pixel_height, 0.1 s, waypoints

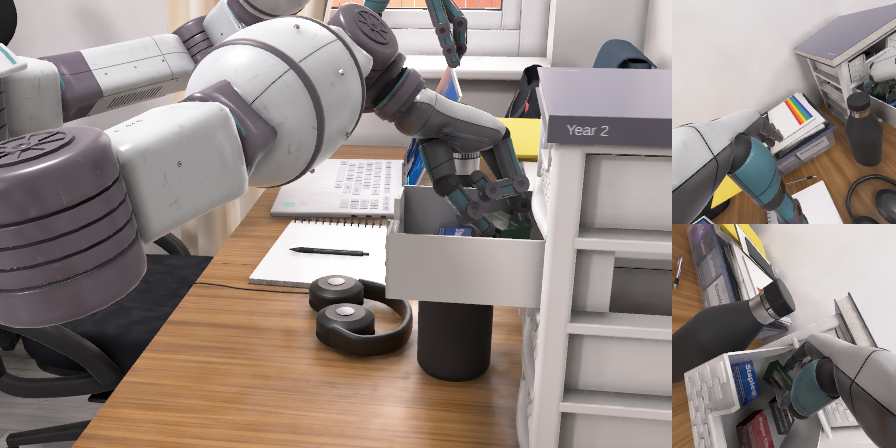R 173 343 929, 28 88 -37, 90 -11 42, 8, tips 22 52 150, 31 108 157, 8 54 93. L 103 209 1296, 0 100 0, -99 0 15, 119, tips 22 14 152, 30 -130 154, 6 -130 154. Camera 607, 0 35 94, 100 1 0

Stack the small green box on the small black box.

R489224264497498499492t501505498i500494501m500500500 L405054397
